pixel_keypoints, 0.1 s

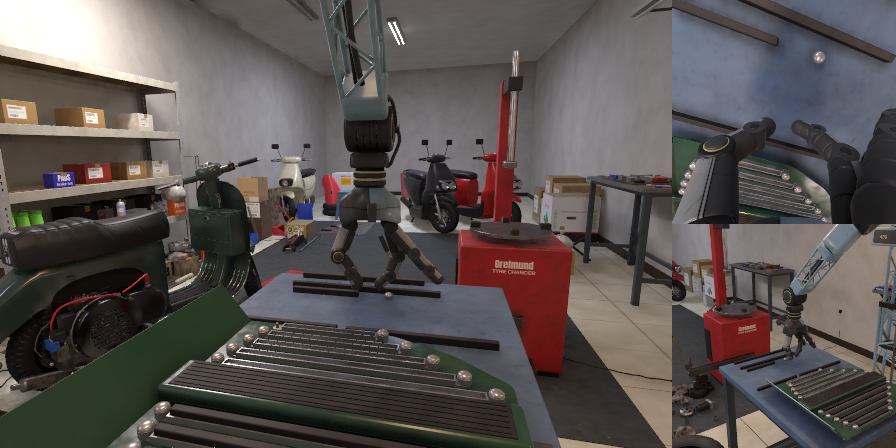R 63 103 766, 1 98 18, 100 -1 -1, 21, tips 0 -23 176, 30 123 159, 0 21 178, -30 123 159. Camera 1142, -2 -98 -18

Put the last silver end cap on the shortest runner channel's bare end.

R547495534535584534558584534t500499501i500502498m500499500r500503498
